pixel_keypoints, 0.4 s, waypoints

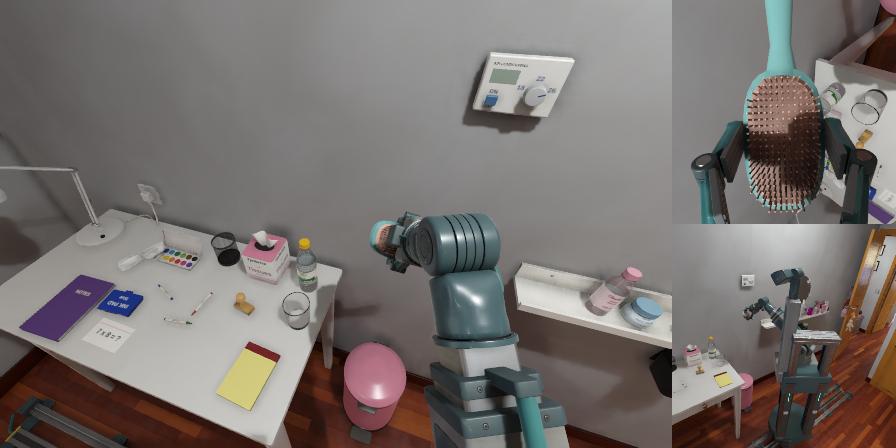R 121 35 561, -7 5 100, -28 96 -7, 68. Base. Head 52 42. Camera 1593, 0 -74 -67

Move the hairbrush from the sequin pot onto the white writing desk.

R585527498568497498557555499 B465553615
